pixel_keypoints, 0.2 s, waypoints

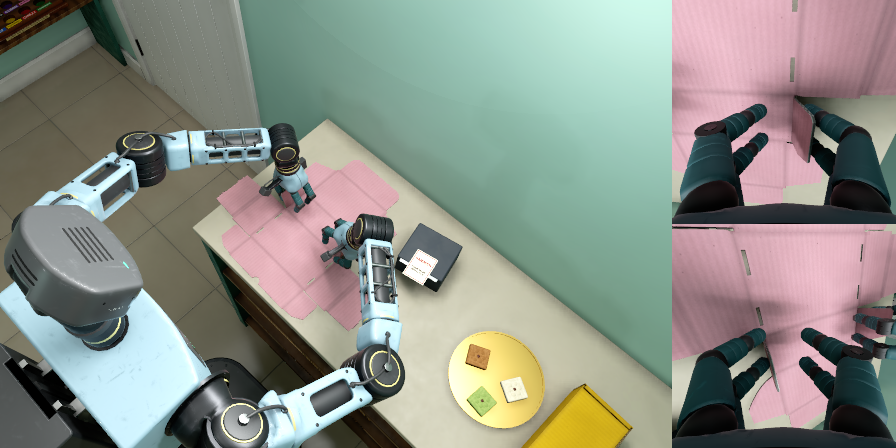R 4 54 1343, -33 18 93, -51 -86 -2, 36, tips 18 -26 131, 19 26 131, -19 26 131, -19 -24 131. L -106 -67 1430, 6 53 85, -69 -59 42, 36, tips 19 26 131, 19 -26 131, -19 -26 131, -19 27 131. Base. Camera 1270, 1 -46 -89

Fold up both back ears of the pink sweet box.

R513512509505546506491514509i500500500m500500500r500500501 L455421499454454498466471501t499499500i500500501m500500501r500499500 B500500500
